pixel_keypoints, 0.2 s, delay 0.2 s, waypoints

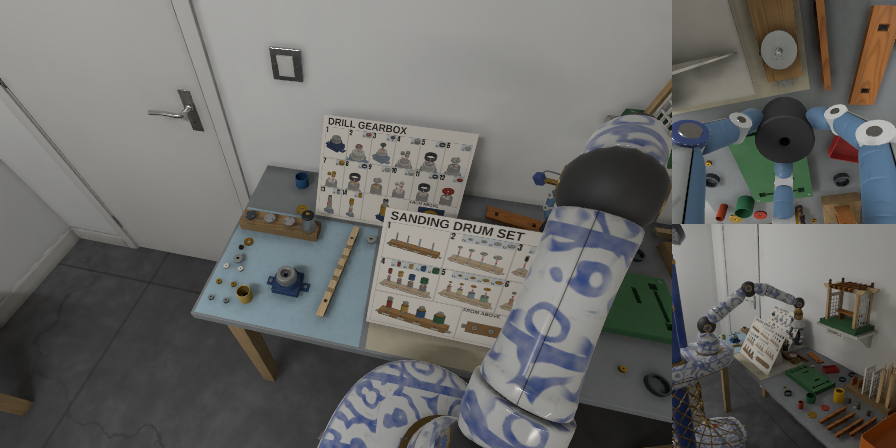R 518 2 758, 1 62 78, 80 -47 36, 42, tips 0 -29 146, 26 15 146, -25 14 146. Base. Camera 780, 0 -63 -78

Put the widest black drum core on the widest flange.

R727428492694492495704477490t500515494i481489491m520489490 B500500500
